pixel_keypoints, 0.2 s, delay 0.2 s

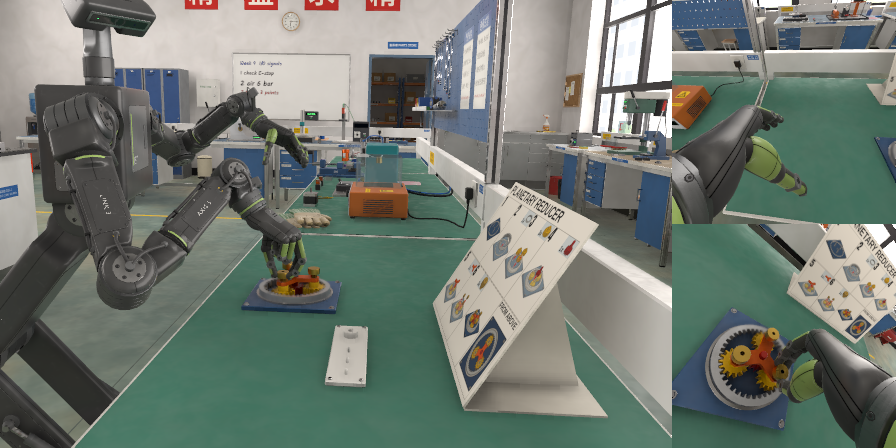R -110 99 1171, -1 98 21, 98 5 -19, 15, tips 7 31 123, 25 60 125, 7 62 125, -10 43 56, -22 42 51. L -143 -179 1596, 17 93 -34, -95 5 -32, 96, tips 15 12 123, 21 -106 124, 4 -106 125, -13 -107 122, -28 -104 102. Base. Camera 399, 2 -98 -20

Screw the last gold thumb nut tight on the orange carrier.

R446485499440569499453570499t500498500i500501500m500501500r499500500l500500500 L443350500429405500468404500 B500500500
